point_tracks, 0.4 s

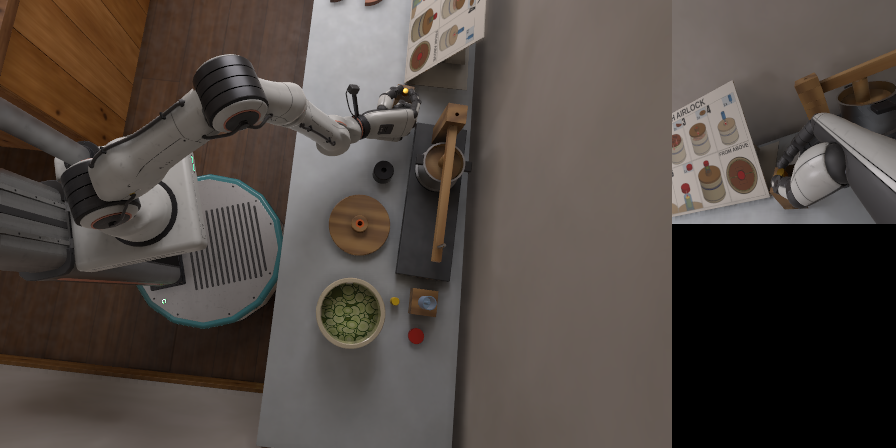R 198 -375 1206, 30 -73 62, 94 35 -5, 1, tips 22 49 176, 23 83 178, 9 61 101, -14 57 90, -30 56 81. Base. Camera 1209, 1 -16 -99
0: (395.2, 115.3, 1.132)
1: (400.8, 90.2, 1.207)
2: (407.8, 92.6, 1.206)
3: (0.022, 0.049, 0.176)
4: (0.023, 0.083, 0.178)
5: (0.009, 0.061, 0.101)
6: (-0.014, 0.057, 0.090)
7: (-0.030, 0.056, 0.081)
base: (0.000, 0.000, 0.000)

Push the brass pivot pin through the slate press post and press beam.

0: (395.5, 115.5, 1.131)
1: (401.3, 90.4, 1.206)
2: (407.9, 92.7, 1.205)
3: (0.023, 0.060, 0.173)
4: (0.025, 0.073, 0.175)
5: (0.009, 0.062, 0.094)
6: (-0.014, 0.058, 0.083)
7: (-0.030, 0.058, 0.075)
